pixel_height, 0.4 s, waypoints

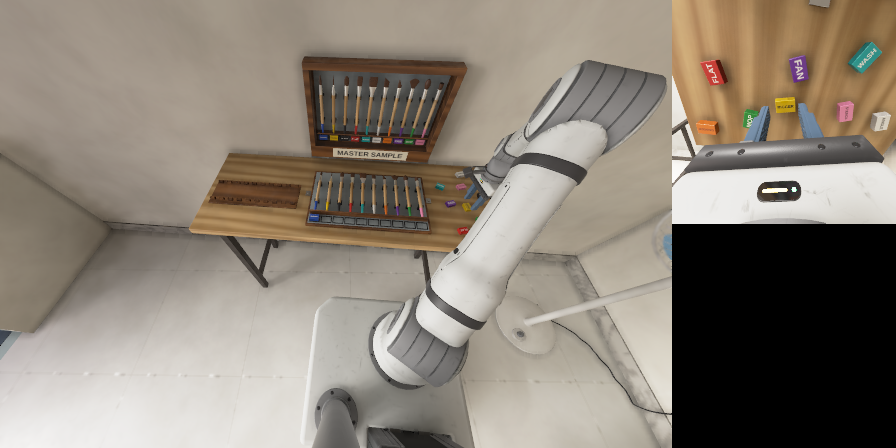R 488 624 514, -1 100 0, -12 0 99, 41. Base. Camera 655, 0 83 56, 100 0 0

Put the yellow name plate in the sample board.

R468204007500500500500 B500500500
